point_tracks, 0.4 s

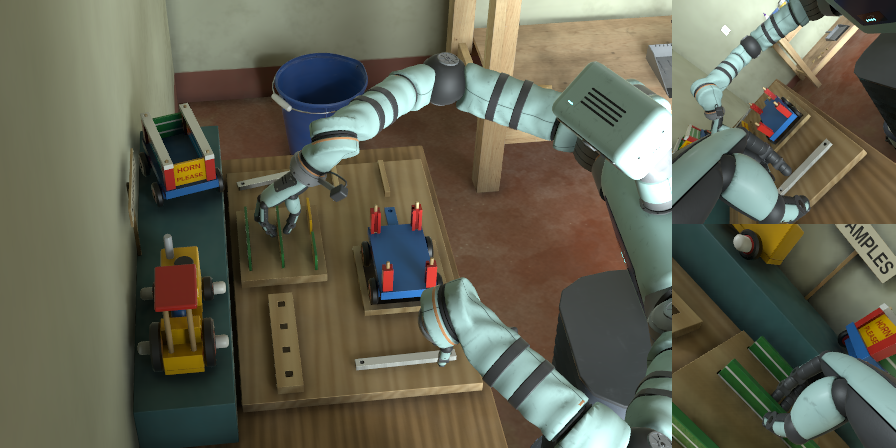R -97 9 1916, 1 75 66, -99 8 -8, 10, tips 13 28 104, 18 51 105, 4 50 105. L 145 177 1582, 0 75 67, 14 66 -74, 15, tips 13 -20 104, 13 -59 105, 5 -37 62. Base. Camera 1339, 0 -75 -66
0: (275.6, 173.7, 1.836)
1: (287.2, 227.5, 1.917)
2: (269.7, 228.9, 1.915)
3: (0.013, 0.028, 0.104)
4: (0.018, 0.051, 0.105)
5: (0.004, 0.050, 0.105)
10: (443.1, 287.9, 1.502)
11: (440.5, 357.3, 1.569)
12: (435.3, 338.8, 1.595)
13: (0.013, -0.020, 0.104)
14: (0.013, -0.059, 0.105)
15: (0.005, -0.037, 0.062)
base: (0.000, 0.000, 0.000)

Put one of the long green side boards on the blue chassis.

0: (275.6, 173.7, 1.836)
1: (284.3, 227.7, 1.916)
2: (272.7, 228.6, 1.915)
3: (0.013, 0.031, 0.104)
4: (0.018, 0.044, 0.105)
5: (0.004, 0.043, 0.105)
10: (443.2, 287.9, 1.502)
11: (440.4, 357.3, 1.569)
12: (435.3, 338.8, 1.595)
14: (0.012, -0.059, 0.105)
